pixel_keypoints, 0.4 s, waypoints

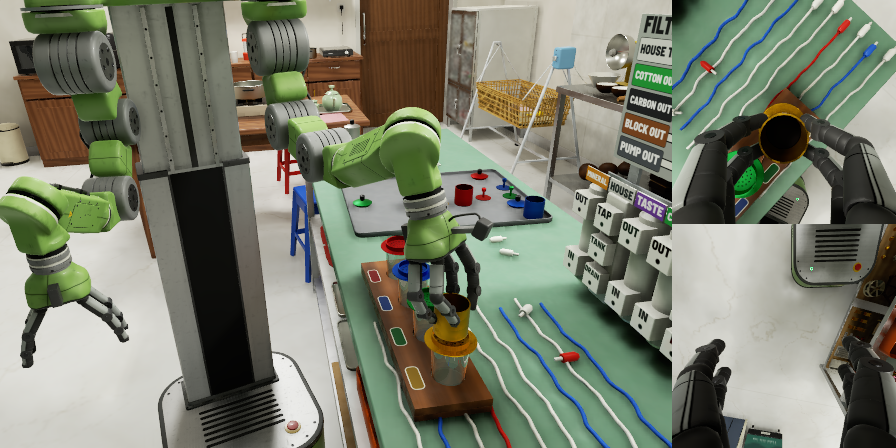R -446 202 844, 4 91 42, 92 -20 34, 126, tips 18 -74 147, 18 74 147, -18 74 147, -18 -74 147. L 170 125 725, 27 94 21, -66 34 -66, 34, tips 19 24 146, 18 -25 146, -18 -25 146, -18 25 146. Base. Camera 579, -4 -91 -42

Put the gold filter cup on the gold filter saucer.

R223584500194691500287656500 L595510503607632510619614496t499487496i501517495m501517495r501482495 B500500500
